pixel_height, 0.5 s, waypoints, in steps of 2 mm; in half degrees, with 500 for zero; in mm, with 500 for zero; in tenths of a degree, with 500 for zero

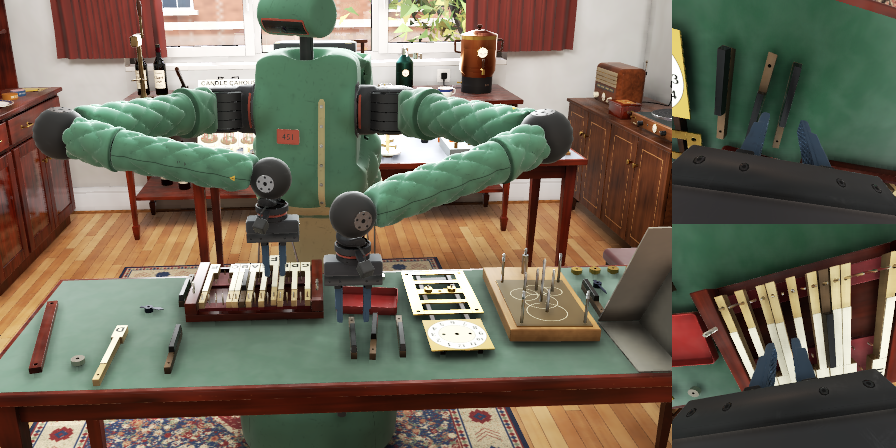R -142 612 1400, 0 100 0, -100 0 -3, 22. L 25 635 1228, 0 100 -1, -100 0 -2, 40. Base. Camera 1490, 0 34 94, 100 1 0

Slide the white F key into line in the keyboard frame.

R275276430510500500500 B500500500
